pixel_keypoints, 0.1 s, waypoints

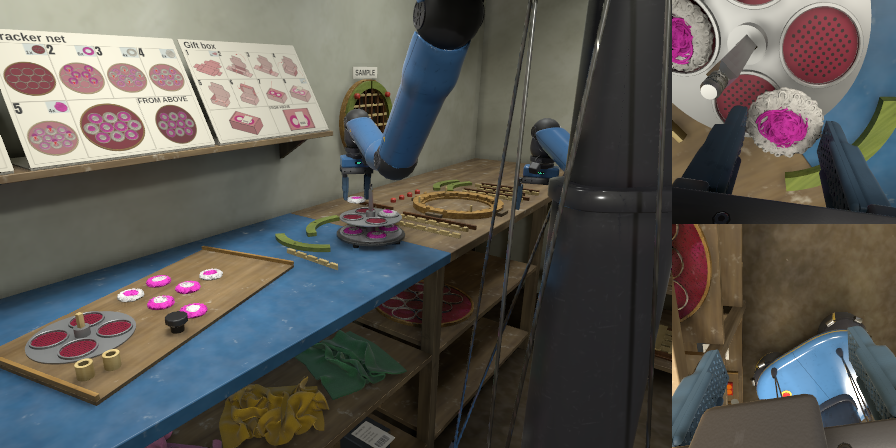R 601 -51 1407, 1 95 30, 91 12 -41, 94. L 62 -89 1449, 0 93 36, -99 5 -12, 55. Base. Camera 1233, -1 -95 -30

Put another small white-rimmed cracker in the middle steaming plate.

R703414501678470500719476500 L529396506517453506538452505 B500500500
